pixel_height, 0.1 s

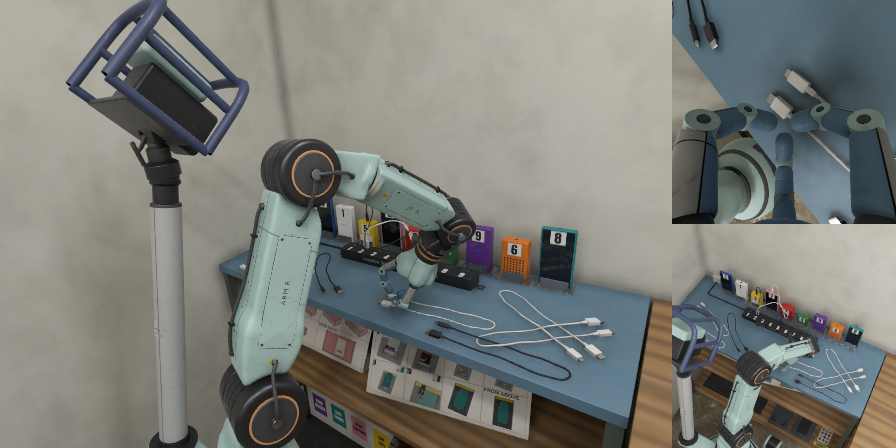R 84 498 813, -47 83 31, 69 57 -45, 15, tips 0 -16 132, 14 8 133, -13 8 133. Base. Camera 527, -4 34 94, 99 11 0

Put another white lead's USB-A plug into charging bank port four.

R389300015500501500500t500500500i500500500m500500500 B500500500
